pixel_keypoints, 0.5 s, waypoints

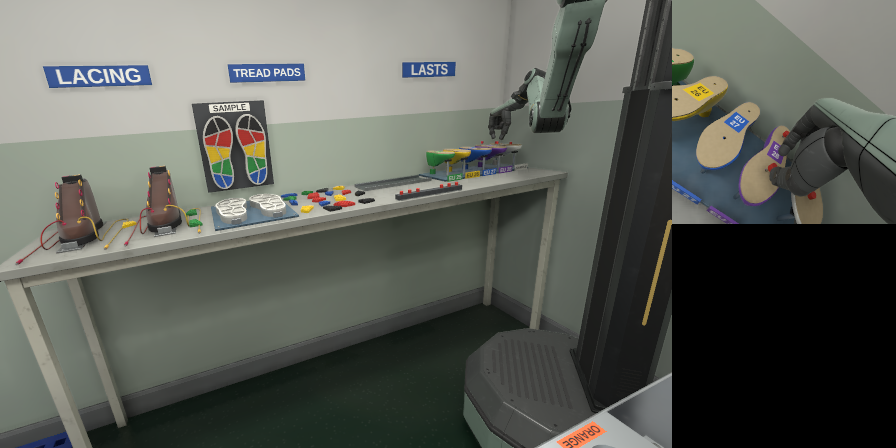R 736 -403 1515, 1 93 37, -44 -33 84, 10, tips 19 36 149, 21 76 150, 8 53 89, -13 48 80. Base. Camera 1111, -7 -95 -31

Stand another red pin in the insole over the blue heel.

R642332411643377420641376414t500500500i500499500m500500500r500500500 B500500500
